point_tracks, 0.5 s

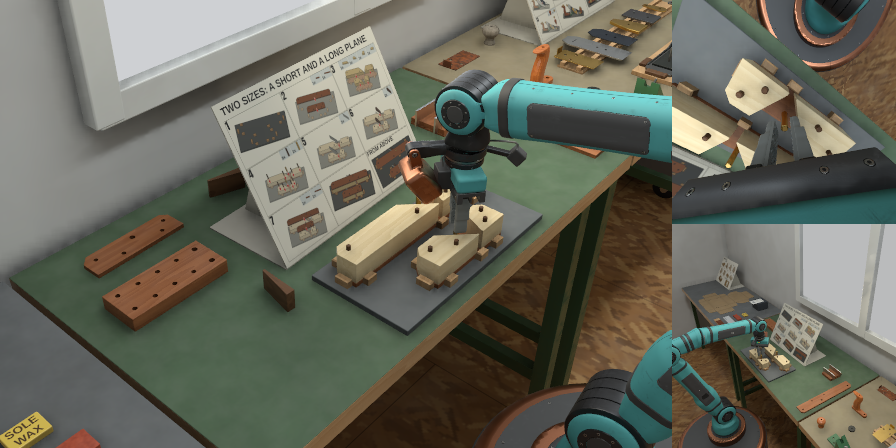R 207 -5 1358, 2 81 59, 15 58 -80, 19. Base. Camera 1730, -1 -80 -60
0: (462.7, 159.6, 1.287)
1: (454.2, 213.3, 1.373)
2: (460.2, 226.5, 1.342)
base: (0.000, 0.000, 0.000)

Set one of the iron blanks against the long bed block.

0: (461.5, 121.3, 1.307)
1: (451.4, 176.7, 1.393)
2: (458.9, 188.7, 1.363)
